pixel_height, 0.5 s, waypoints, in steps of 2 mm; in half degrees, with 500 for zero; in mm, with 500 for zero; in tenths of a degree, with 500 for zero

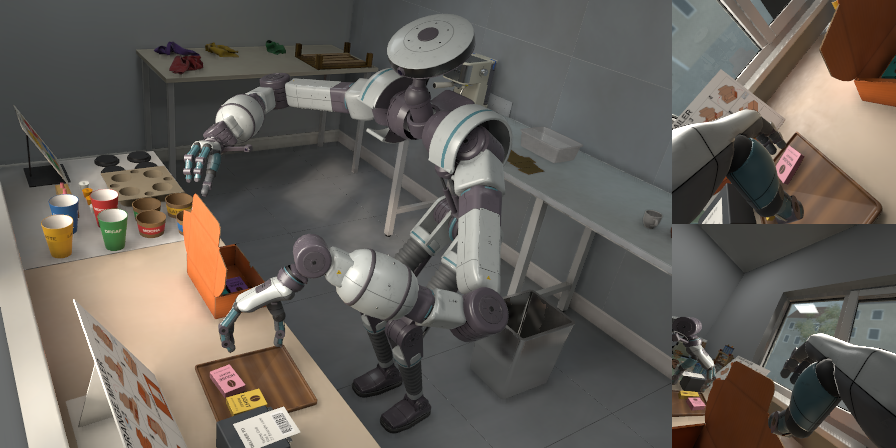R -301 759 1537, -4 61 -79, -23 -78 -58, 60, tips 21 18 153, 30 98 154, 6 99 155. L -90 932 1094, 2 99 -17, 98 1 19, 89, tips 21 -3 153, 30 -112 155, 6 -112 155. Base. Camera 1784, 5 48 87, 99 -11 0

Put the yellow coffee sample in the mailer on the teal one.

R200182513t500500500i500500500m500499500 L244378416502457499501t500500500i500500500m500500500 B500500500
